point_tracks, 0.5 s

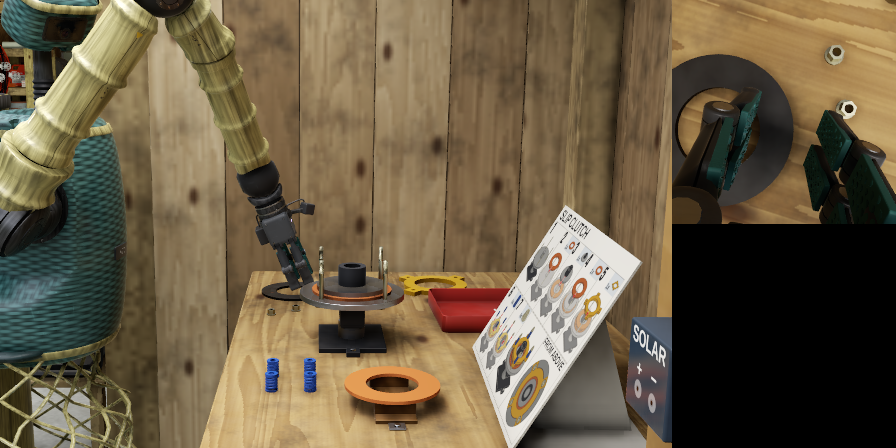R -78 108 1848, 36 89 28, 6 28 -96, 47. Base. Camera 512, 1 -98 -19
0: (277.4, 223.4, 1.814)
1: (298.4, 268.2, 1.880)
2: (298.9, 278.8, 1.816)
base: (0.000, 0.000, 0.000)

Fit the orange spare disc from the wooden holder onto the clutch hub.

0: (284.6, 172.5, 1.731)
1: (306.2, 221.1, 1.798)
2: (307.0, 230.6, 1.734)
